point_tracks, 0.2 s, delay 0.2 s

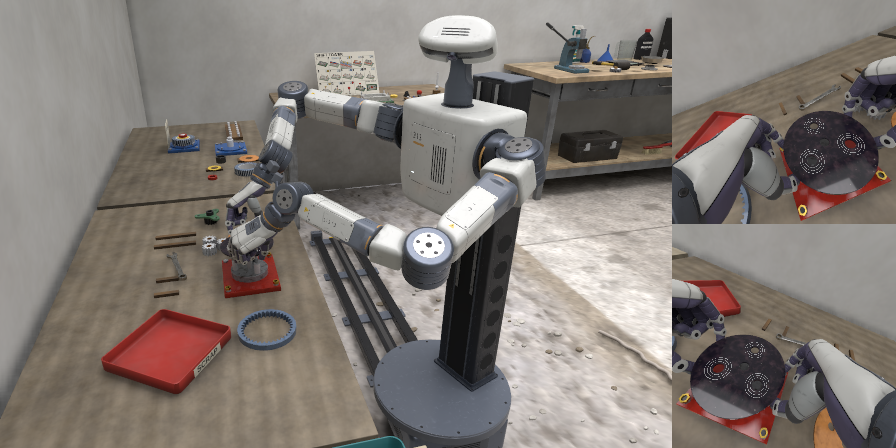R -243 24 1348, 9 99 12, -97 11 -20, 27, tips 12 18 124, 14 77 125, 7 44 71, -10 41 64, -21 40 57. L -212 81 1231, -7 70 71, 97 -12 22, 28, tips 15 -17 124, 16 -76 125, 6 -44 74, -10 -40 66, -21 -39 60. Base. Camera 705, -1 -90 -44
0: (238.8, 187.4, 1.333)
1: (252.7, 231.1, 1.352)
2: (235.1, 233.1, 1.343)
3: (0.012, 0.018, 0.124)
4: (0.014, 0.077, 0.125)
5: (0.007, 0.044, 0.071)
6: (-0.010, 0.041, 0.064)
7: (-0.021, 0.040, 0.057)
10: (245.6, 221.7, 1.146)
11: (258.1, 254.8, 1.237)
12: (238.3, 257.5, 1.226)
13: (0.015, -0.017, 0.124)
14: (0.016, -0.076, 0.125)
15: (0.006, -0.044, 0.074)
16: (-0.010, -0.040, 0.066)
17: (-0.021, -0.039, 0.060)
base: (0.000, 0.000, 0.000)

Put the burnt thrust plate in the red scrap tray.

0: (239.5, 186.6, 1.332)
1: (253.0, 230.6, 1.350)
2: (235.5, 232.5, 1.340)
3: (0.015, 0.019, 0.125)
4: (0.015, 0.076, 0.125)
5: (0.007, 0.044, 0.072)
6: (-0.010, 0.041, 0.065)
7: (-0.021, 0.039, 0.058)
10: (245.4, 219.5, 1.148)
11: (254.4, 253.3, 1.237)
12: (242.0, 254.9, 1.231)
13: (0.016, -0.026, 0.123)
14: (0.016, -0.068, 0.124)
15: (0.006, -0.044, 0.071)
16: (-0.010, -0.040, 0.063)
17: (-0.020, -0.039, 0.057)
